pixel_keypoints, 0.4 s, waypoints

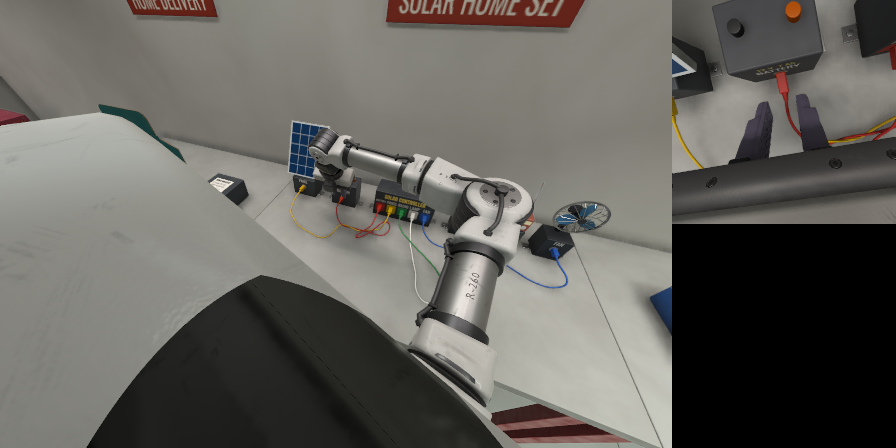R 10 -105 740, 16 35 92, 93 27 -26, 26. Base. Camera 547, 0 -70 -71

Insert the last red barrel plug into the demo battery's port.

R484405330482439364504448352 B500500500
